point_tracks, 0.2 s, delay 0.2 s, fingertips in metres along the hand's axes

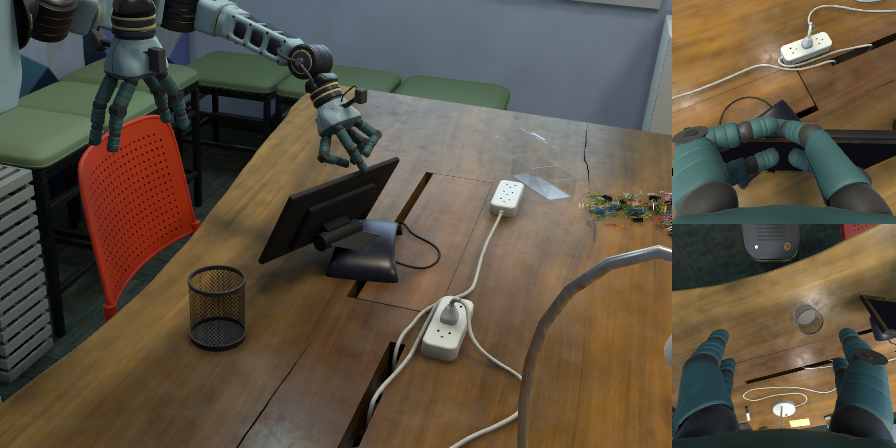R -280 -138 1187, -4 90 43, 59 -33 74, 112, tips 19 -66 131, 19 66 131, -19 66 131, -19 -66 131. L 45 -106 1550, 42 91 -3, -68 29 -67, 0, tips 2 -6 130, 19 -13 106, -19 -12 106, -19 12 106. Camera 779, 4 -90 -43
0: (134.3, 43.9, 1.135)
1: (102.9, 138.6, 1.139)
2: (173.3, 116.5, 1.236)
3 thumb: (0.019, -0.066, 0.131)
4 index: (0.019, 0.066, 0.131)
5 middle: (-0.019, 0.066, 0.131)
6 ring: (-0.019, -0.066, 0.131)
10: (332.0, 108.7, 1.554)
11: (355.5, 167.7, 1.543)
12: (362.6, 165.1, 1.557)
13 thumb: (0.002, -0.006, 0.130)
14 index: (0.019, -0.013, 0.106)
15 middle: (-0.019, -0.012, 0.106)
16 ring: (-0.019, 0.012, 0.106)

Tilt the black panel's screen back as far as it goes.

0: (139.0, 44.9, 1.137)
1: (107.2, 139.3, 1.140)
2: (177.1, 117.4, 1.237)
10: (344.4, 123.4, 1.548)
11: (367.8, 183.0, 1.537)
12: (374.7, 180.3, 1.551)
13 thumb: (0.001, 0.001, 0.132)
14 index: (0.019, -0.013, 0.105)
15 middle: (-0.019, -0.013, 0.106)
16 ring: (-0.019, 0.012, 0.104)
